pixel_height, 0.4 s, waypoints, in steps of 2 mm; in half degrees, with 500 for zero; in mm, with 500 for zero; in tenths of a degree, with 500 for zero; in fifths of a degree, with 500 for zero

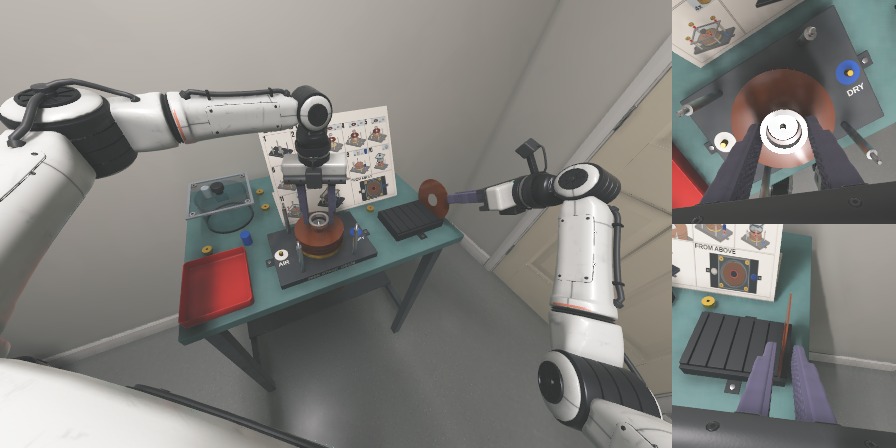R 327 380 483, -30 64 70, 92 0 39, 18. L -44 390 414, 0 100 0, 100 0 1, 51. Base. Head 15 45. Camera 1368, 0 71 71, 100 0 0

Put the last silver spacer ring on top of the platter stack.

R451197490 L318220483500500500491
